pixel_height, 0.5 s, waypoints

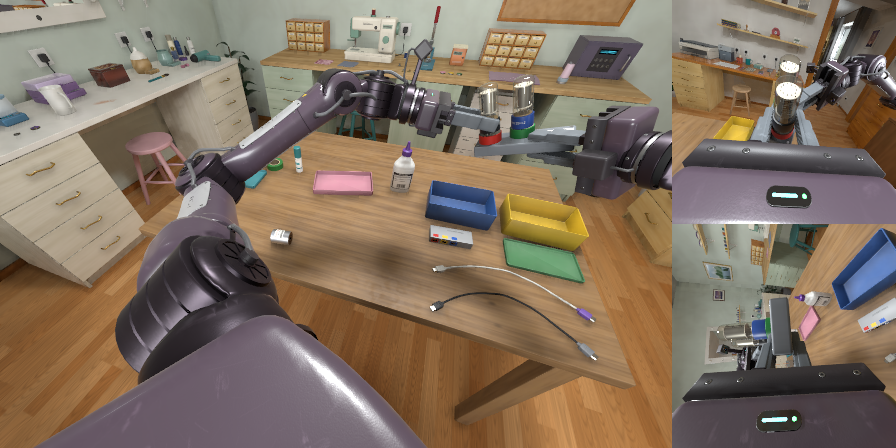R 337 213 398, -38 32 87, 31 93 -20, 20. L 270 198 453, 94 8 -33, -32 -13 -94, 31. Camera 544, 0 71 71, 100 0 0

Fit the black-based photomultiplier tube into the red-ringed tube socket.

R537137341504499503480 L488125339503500508469
